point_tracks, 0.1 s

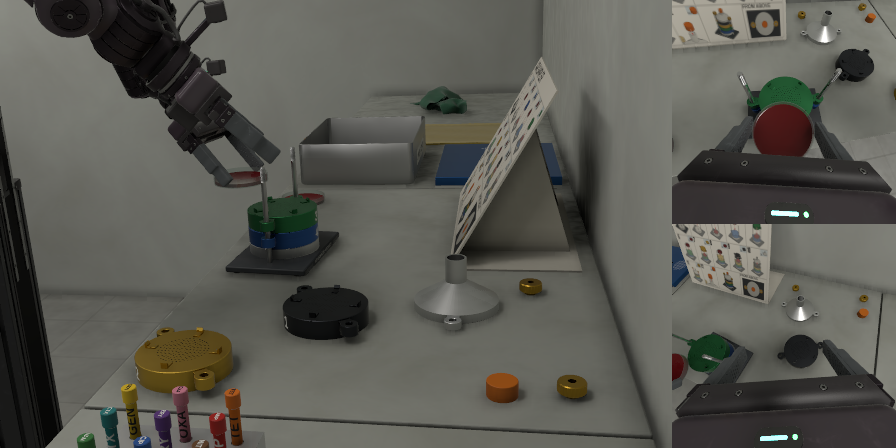R -96 -103 1020, 72 59 37, 25 28 -93, 110. L -155 -87 1313, 64 77 -5, -42 29 -86, 87. Base. Camera 438, -5 -95 -30
0: (183.7, 78.7, 0.976)
1: (250.6, 132.2, 1.081)
2: (267.7, 151.2, 0.960)
10: (192.5, 113.1, 1.320)
11: (221.2, 177.3, 1.267)
12: (256.0, 161.6, 1.359)
base: (0.000, 0.000, 0.000)

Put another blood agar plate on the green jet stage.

0: (183.8, 78.5, 0.976)
1: (250.6, 132.0, 1.081)
2: (267.8, 150.9, 0.961)
10: (189.3, 114.0, 1.304)
11: (220.1, 178.6, 1.254)
12: (253.2, 162.9, 1.345)
